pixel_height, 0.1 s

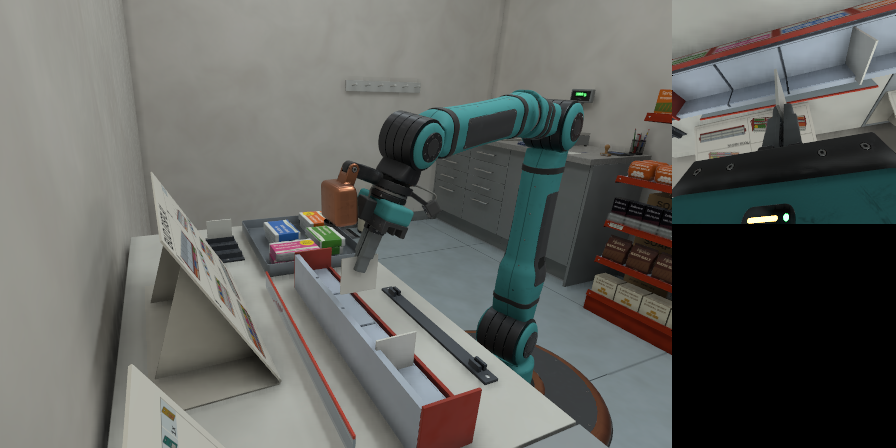R 51 293 641, -33 93 -13, 39 1 -92, 2. Base. Camera 455, 1 33 94, 100 -3 0

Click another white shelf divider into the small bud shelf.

R362272147499500499498 B500500500
